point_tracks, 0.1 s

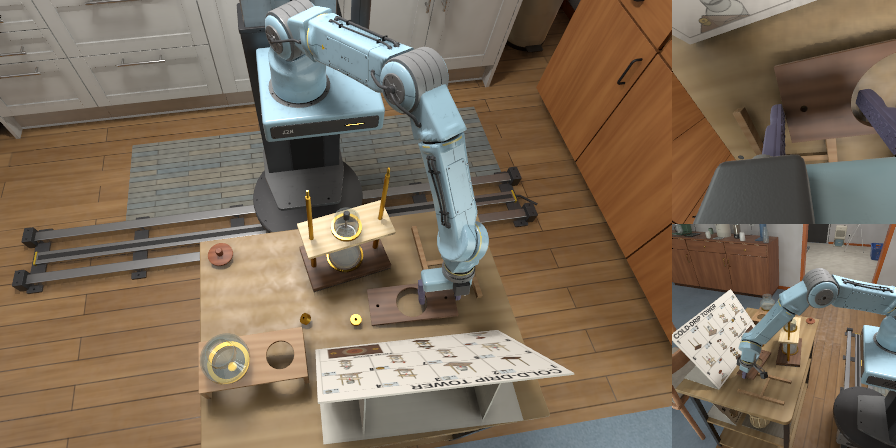R 276 166 1046, 11 68 72, -99 13 4, 72. Base. Camera 1742, 0 -50 -87
0: (458.1, 262.3, 0.960)
1: (473.6, 292.0, 1.045)
2: (434.1, 296.8, 1.048)
base: (0.000, 0.000, 0.000)

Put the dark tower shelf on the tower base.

0: (457.8, 262.0, 0.960)
1: (469.6, 292.1, 1.045)
2: (437.6, 296.0, 1.048)
